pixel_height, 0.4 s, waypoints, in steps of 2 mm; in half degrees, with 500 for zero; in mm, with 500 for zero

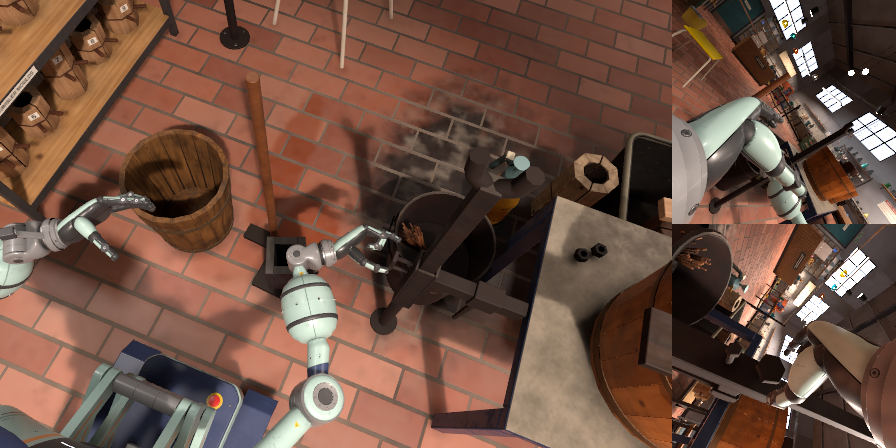R 202 1069 379, 92 0 -39, 39 -8 92, 44, tips 15 6 124, 15 88 126, 6 43 74, -10 40 66. L -340 870 349, 92 -8 -37, -37 3 -93, 96, tips 15 12 123, 21 -106 124, 4 -106 125, -13 -107 122. Camera 1719, 6 92 39, 100 -7 0

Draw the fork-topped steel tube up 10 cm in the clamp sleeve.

R391256319501500499501t500500500i500500500m500500500r500500499 L128227425500500500500
